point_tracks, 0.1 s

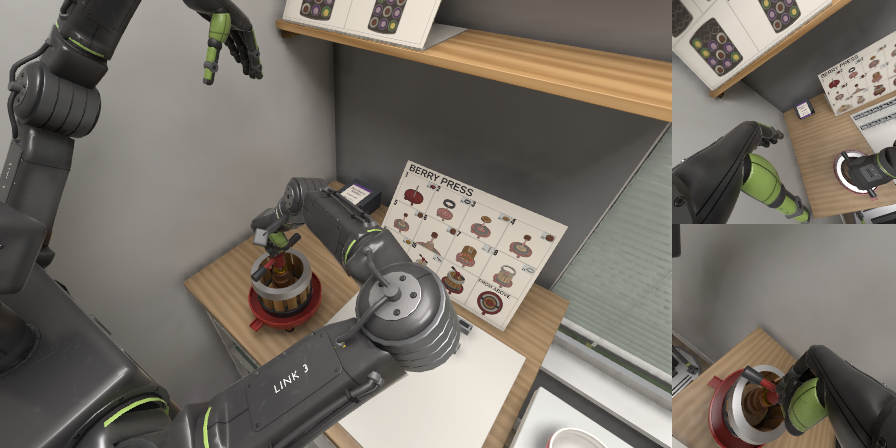R -139 63 740, 2 72 69, -82 -38 43, 0, tips 21 44 80, 17 48 125, 6 43 75, -10 40 66, -22 39 59. L -183 -268 596, -8 85 53, -50 42 -76, 96, tips 15 12 123, 21 -106 124, 4 -106 125, -13 -107 122, -28 -104 102. Base. Camera 1651, -2 -72 -69
0: (263.5, 211.0, 0.658)
1: (276.1, 253.2, 0.736)
2: (269.4, 249.4, 0.744)
3: (0.021, 0.044, 0.080)
4: (0.017, 0.048, 0.125)
5: (0.006, 0.043, 0.075)
6: (-0.010, 0.040, 0.066)
7: (-0.022, 0.039, 0.059)
10: (227.4, -7.2, 0.533)
11: (207.9, 76.5, 0.552)
12: (255.3, 71.2, 0.640)
13: (0.015, 0.012, 0.123)
14: (0.021, -0.106, 0.124)
15: (0.004, -0.106, 0.125)
16: (-0.013, -0.107, 0.122)
17: (-0.028, -0.104, 0.102)
base: (0.000, 0.000, 0.000)

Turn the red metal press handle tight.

0: (261.0, 223.2, 0.633)
1: (274.2, 265.4, 0.712)
2: (267.4, 261.4, 0.720)
10: (227.1, -7.5, 0.531)
11: (207.6, 76.5, 0.551)
12: (255.2, 71.2, 0.638)
